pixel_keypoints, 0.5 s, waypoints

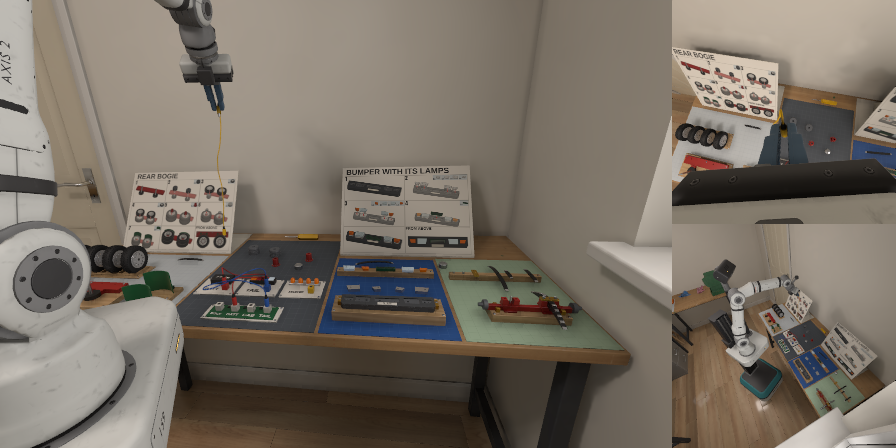R -315 -317 816, -5 61 79, 99 -8 13, 9. Base. Camera 425, -4 -95 -32

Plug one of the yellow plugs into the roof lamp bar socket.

R369252500378322501386321500 B499500500
